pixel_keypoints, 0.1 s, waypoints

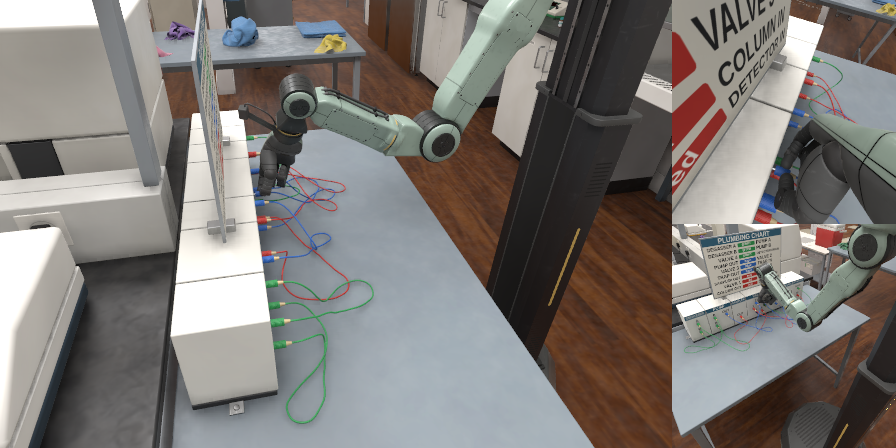R -172 -64 1066, -26 95 16, -15 -20 97, 0, tips 19 44 128, 25 67 132, 8 54 76, -13 51 67. Base. Camera 680, 0 -81 -58

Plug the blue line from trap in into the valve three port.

R433382497420459494421457500t506521487i505477484m500499500r500500500 B501500500
